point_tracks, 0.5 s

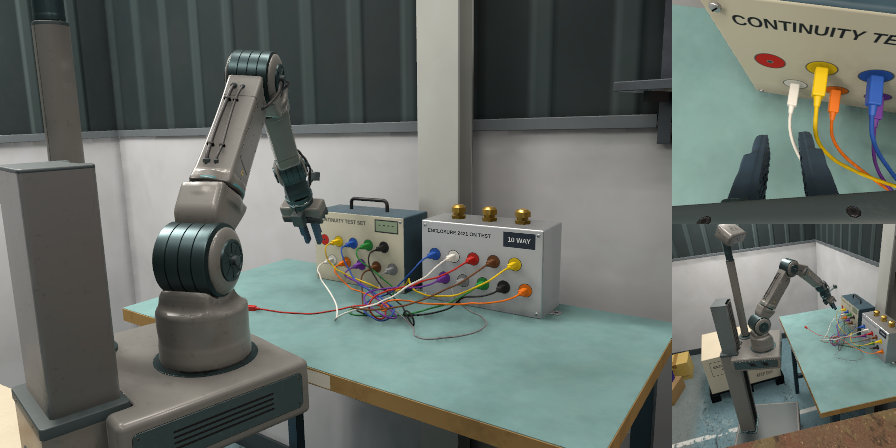R -60 39 1542, 23 76 60, 91 5 -41, 24. Base. Camera 450, -4 -98 -18
0: (300.4, 202.2, 1.469)
1: (305.1, 237.0, 1.551)
2: (319.7, 238.0, 1.533)
base: (0.000, 0.000, 0.000)

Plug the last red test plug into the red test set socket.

0: (297.1, 199.5, 1.409)
1: (288.2, 237.1, 1.483)
2: (305.1, 236.1, 1.489)
